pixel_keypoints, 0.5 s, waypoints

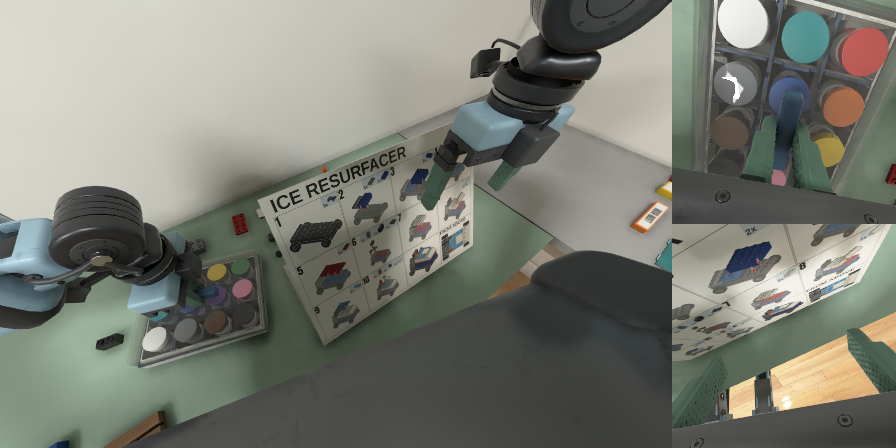R 189 -49 328, 0 60 80, 95 -26 20, 110. L -256 129 411, -1 60 80, -28 -77 57, 16. Base. Camera 477, 0 -60 -80

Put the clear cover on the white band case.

R680324501 L318558494361585505359622487 B500500500
